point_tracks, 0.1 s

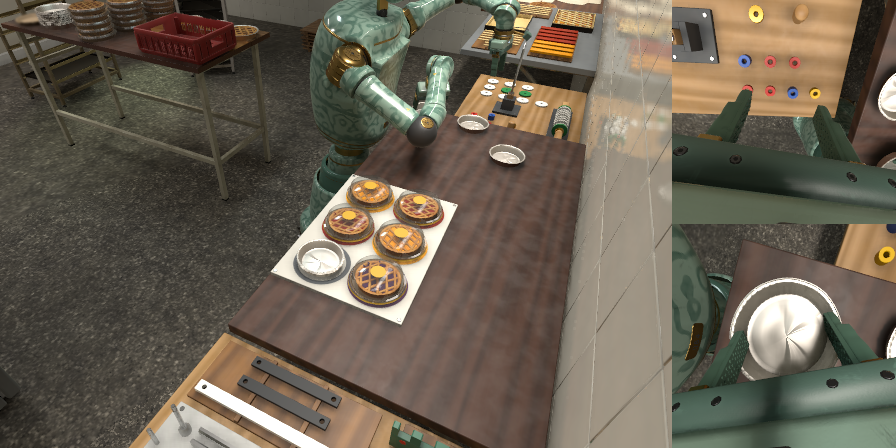R 344 -437 1615, -1 39 92, 100 -3 2, 83. L 633 -602 1677, 7 78 62, -61 52 -60, 68. Base. Camera 790, 0 -75 -66
0: (433.1, 85.3, 1.504)
1: (412.6, 107.4, 1.614)
2: (439.6, 106.7, 1.616)
10: (501.8, 37.0, 1.603)
11: (492.1, 72.7, 1.651)
12: (500.7, 65.8, 1.704)
base: (0.000, 0.000, 0.000)

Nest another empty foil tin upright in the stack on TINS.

0: (433.9, 79.3, 1.461)
1: (413.1, 102.1, 1.573)
2: (442.0, 102.2, 1.570)
10: (501.8, 37.0, 1.603)
11: (492.1, 72.7, 1.651)
12: (500.7, 65.8, 1.703)
